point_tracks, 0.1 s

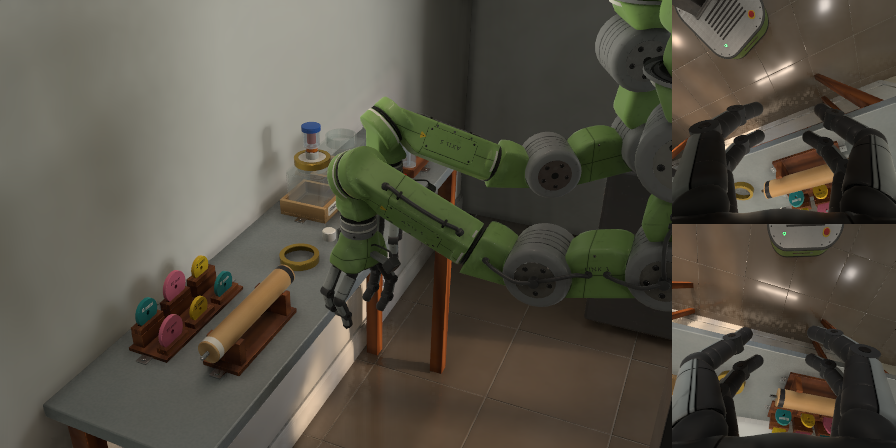R 98 40 1510, 3 87 50, -17 50 -85, 60, tips 18 -42 147, 18 34 146, -18 34 146, -18 -34 146. L 41 140 1339, 3 87 50, -79 33 -52, 56, tips 18 41 147, 18 -31 145, -18 -31 145, -18 31 145. Base. Camera 955, -2 -87 -50
0: (385.6, 188.7, 1.450)
1: (388.0, 233.3, 1.544)
2: (383.3, 255.0, 1.476)
3: (0.018, -0.042, 0.147)
4: (0.018, 0.034, 0.146)
5: (-0.018, 0.034, 0.146)
6: (-0.018, -0.034, 0.146)
10: (358.0, 245.4, 1.278)
11: (341.4, 313.9, 1.319)
12: (375.7, 296.9, 1.358)
13: (0.018, 0.041, 0.147)
14: (0.018, -0.031, 0.145)
15: (-0.018, -0.031, 0.145)
16: (-0.018, 0.031, 0.145)
base: (0.000, 0.000, 0.000)

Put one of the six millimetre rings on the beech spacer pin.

0: (372.0, 191.9, 1.429)
1: (374.9, 236.5, 1.525)
2: (369.1, 259.9, 1.452)
3: (0.018, -0.040, 0.147)
4: (0.018, 0.040, 0.147)
5: (-0.018, 0.040, 0.147)
6: (-0.018, -0.040, 0.147)
10: (342.2, 246.6, 1.267)
11: (332.7, 320.9, 1.294)
12: (354.2, 293.5, 1.360)
13: (0.018, 0.040, 0.147)
14: (0.018, -0.041, 0.146)
15: (-0.018, -0.041, 0.146)
16: (-0.018, 0.041, 0.146)
